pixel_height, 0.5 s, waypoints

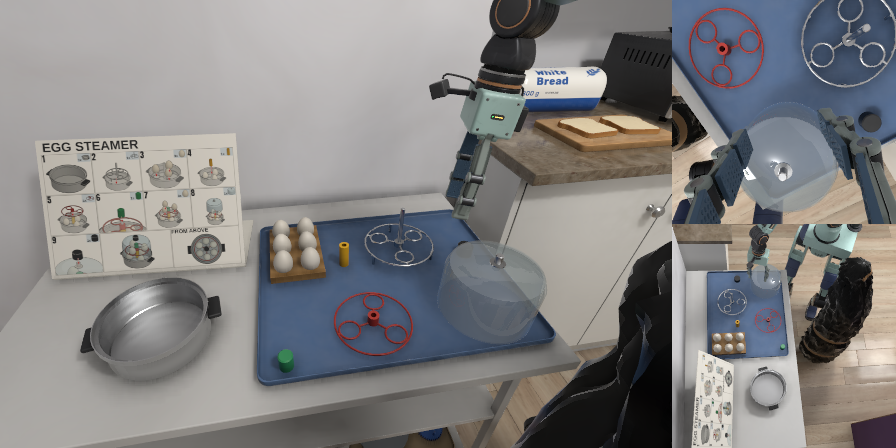R 215 312 530, -12 99 -4, 14 6 99, 69. Base. Camera 544, 0 57 82, 100 0 0

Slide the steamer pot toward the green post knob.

R354228183498476526495
